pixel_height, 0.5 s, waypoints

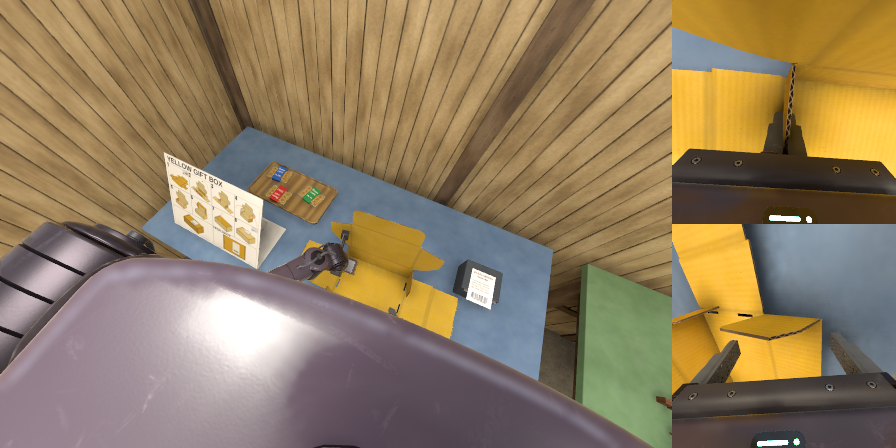R 154 830 80, 20 86 46, -35 50 -79, 110. L 30 860 296, 18 96 20, 91 -8 -40, 2. Base. Camera 878, 0 88 48, 100 0 0

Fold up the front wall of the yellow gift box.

R387320067499501500499 L343266011498501501498 B500500500
